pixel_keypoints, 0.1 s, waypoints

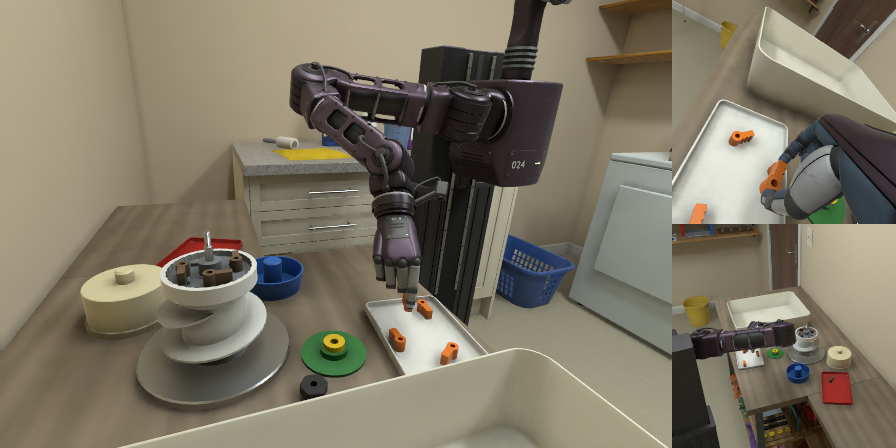R 106 104 514, 10 94 33, -10 34 -94, 17, tips 12 18 104, 12 60 105, 5 37 55, -8 34 51, -18 33 46. Base. Camera 1139, 4 -94 -34

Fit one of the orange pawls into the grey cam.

R545462484551577467549588494t500510498i501490498m500500499r500500498l500500500 B500500500
